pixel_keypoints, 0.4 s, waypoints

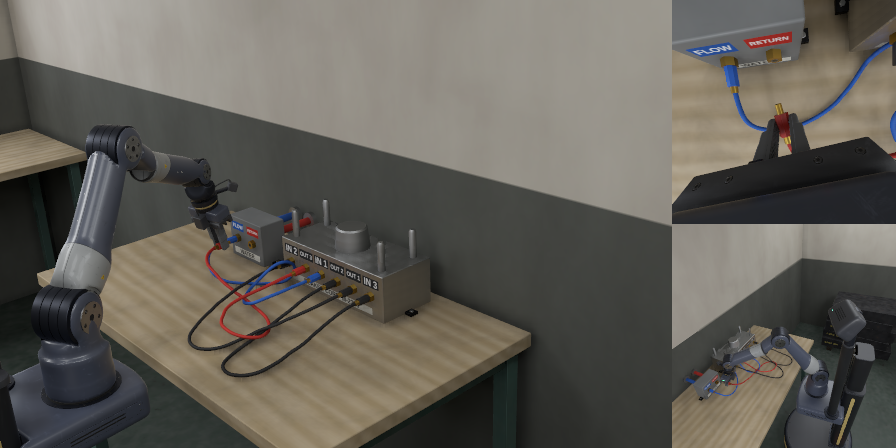R -305 52 2228, 23 81 53, 77 19 -62, 17. Base. Camera 938, -6 -93 -36

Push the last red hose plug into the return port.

R379476522391530518395533522
